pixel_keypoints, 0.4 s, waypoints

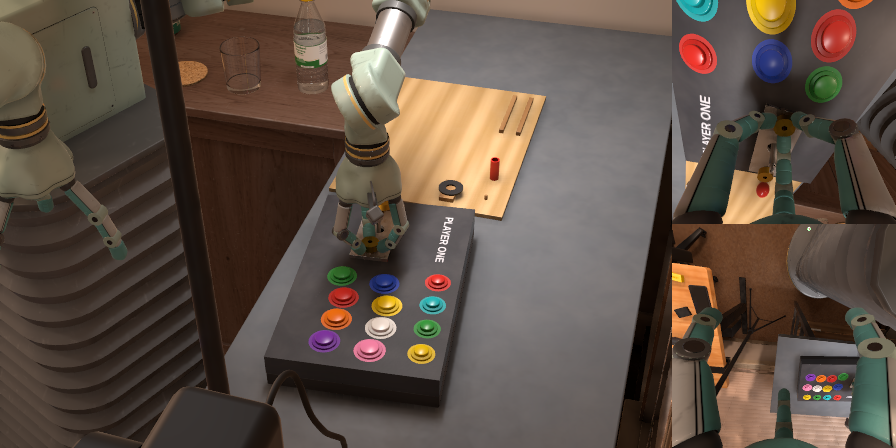R -330 21 1214, 4 79 62, 67 -48 57, 142, tips 0 -82 147, 71 41 147, -71 41 147. L 49 24 1498, 5 78 62, -83 38 -42, 19, tips 0 18 146, 14 -10 146, -15 -9 146. Base. Camera 1022, -5 -79 -61

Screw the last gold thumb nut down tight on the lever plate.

R194398500 L530422500525520508540527491t500486494i485513490m516511490 B500500500
